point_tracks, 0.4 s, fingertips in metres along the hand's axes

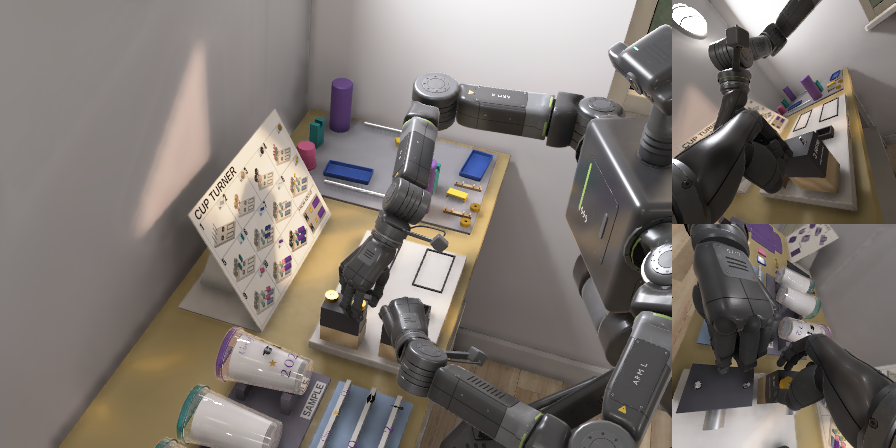R 56 159 1554, -5 77 63, -71 41 -56, 31, tips 15 24 125, 24 69 126, 7 69 125, -10 40 66, -21 39 59. L 130 193 1531, -9 30 95, 6 95 -30, 0, tips 21 -44 80, 18 -45 123, 6 -43 75, -10 -40 67, -22 -39 60. Base. Camera 2029, 6 -77 -63
0: (369.0, 259.6, 1.478)
1: (373.2, 300.1, 1.568)
2: (354.7, 312.7, 1.540)
3 thumb: (0.015, 0.024, 0.125)
4 index: (0.024, 0.069, 0.126)
5 middle: (0.007, 0.069, 0.125)
6 ring: (-0.010, 0.040, 0.066)
7 little: (-0.021, 0.039, 0.059)
10: (415.8, 312.9, 1.418)
11: (404.8, 330.9, 1.528)
12: (403.9, 320.4, 1.534)
13 thumb: (0.021, -0.044, 0.080)
14 index: (0.018, -0.045, 0.123)
15 middle: (0.006, -0.043, 0.075)
16 ring: (-0.010, -0.040, 0.067)
17 little: (-0.022, -0.039, 0.060)
base: (0.000, 0.000, 0.000)

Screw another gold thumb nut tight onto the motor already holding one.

0: (354.1, 250.9, 1.496)
1: (359.1, 291.4, 1.586)
2: (340.8, 303.5, 1.558)
3 thumb: (0.015, 0.024, 0.124)
4 index: (0.024, 0.069, 0.125)
5 middle: (0.006, 0.070, 0.125)
10: (414.7, 316.9, 1.426)
11: (403.9, 335.5, 1.536)
12: (402.9, 325.1, 1.543)
14 index: (0.019, -0.037, 0.119)
17 little: (-0.023, -0.039, 0.061)
